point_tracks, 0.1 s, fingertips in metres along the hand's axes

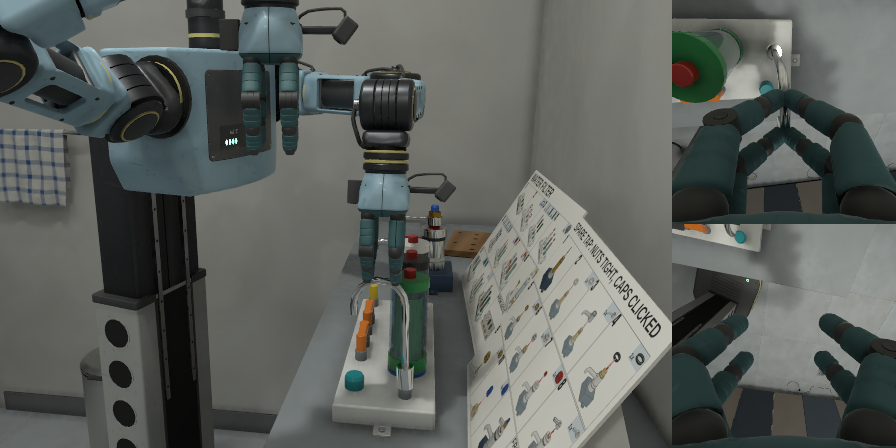R -68 -95 643, 0 97 24, 5 24 -97, 56, tips 19 -36 131, 19 36 131, -19 36 131, -19 -36 131. L 62 65 787, -3 99 12, -15 11 -98, 0, tips 19 6 132, 19 -6 132, -19 -4 130, -19 6 130. Base. Camera 464, 0 -97 -24
0: (269.7, 21.3, 0.614)
1: (274.5, 133.4, 0.680)
2: (270.8, 140.3, 0.607)
3 thumb: (0.019, -0.036, 0.131)
4 index: (0.019, 0.036, 0.131)
5 middle: (-0.019, 0.036, 0.131)
6 ring: (-0.019, -0.036, 0.131)
10: (384.2, 181.9, 0.773)
11: (380.3, 273.0, 0.777)
12: (381.5, 270.1, 0.796)
13 thumb: (0.019, 0.006, 0.132)
14 index: (0.019, -0.006, 0.132)
15 middle: (-0.019, -0.004, 0.130)
16 ring: (-0.019, 0.006, 0.130)
base: (0.000, 0.000, 0.000)

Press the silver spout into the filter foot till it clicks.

0: (271.9, 21.8, 0.612)
1: (276.3, 134.1, 0.678)
2: (272.8, 141.2, 0.604)
4 index: (0.019, 0.037, 0.131)
6 ring: (-0.019, -0.037, 0.131)
10: (384.6, 175.9, 0.769)
11: (381.2, 267.4, 0.774)
12: (382.4, 264.5, 0.794)
13 thumb: (0.019, -0.001, 0.129)
14 index: (0.019, 0.005, 0.127)
15 middle: (-0.019, 0.002, 0.127)
16 ring: (-0.019, -0.002, 0.127)
